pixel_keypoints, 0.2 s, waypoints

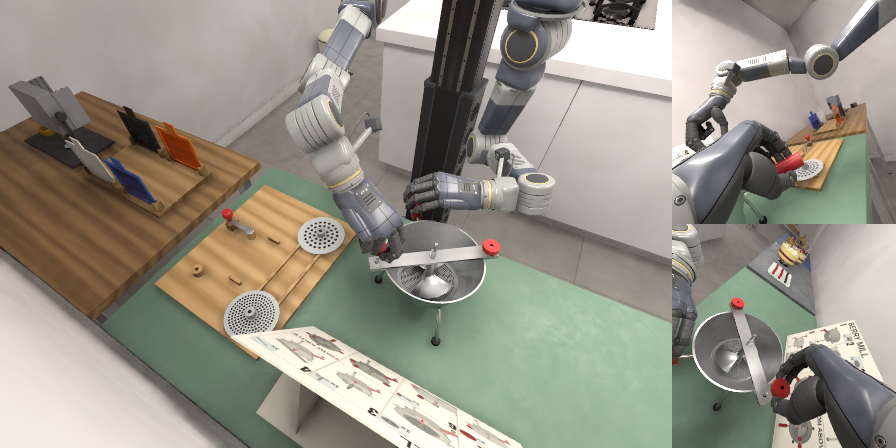R 74 38 619, 5 65 76, 72 50 -48, 23, tips 15 29 124, 24 66 126, 7 66 125, -10 42 56, -22 42 51. L 175 -58 784, -67 26 69, 74 35 58, 18, tips 16 -31 124, 22 -63 125, 4 -63 125, -12 -62 122, -27 -60 109. Base. Camera 710, -5 -65 -76

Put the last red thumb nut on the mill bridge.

R542469521533532512546544524t501509498i499496499m499495498r499500501l501499501 L625432501579463495573457506t500489497i499507498m500502499r500503499l500502499 B500500500
